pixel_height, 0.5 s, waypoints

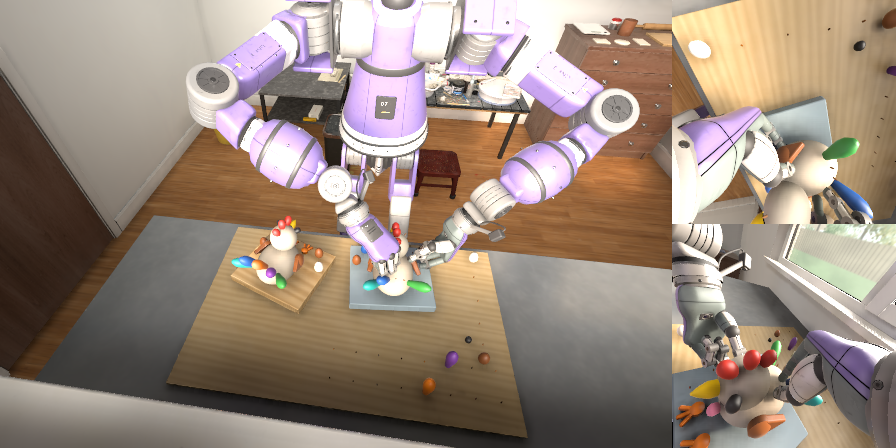R 114 612 466, 20 98 3, 60 -10 -79, 2, tips 14 33 125, 16 57 125, 7 44 75, -10 41 66. L 184 646 503, -93 28 -24, -25 -96 -16, 10, tips 15 -32 123, 15 -70 124, 7 -44 63, -10 -41 56. Base. Camera 728, 0 72 70, 100 0 0

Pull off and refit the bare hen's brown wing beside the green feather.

R386266107501500501499t504505499i499505501m500500500r500500500 L419259083501500499490t508451468i511554470m500499499r500498499 B500500500
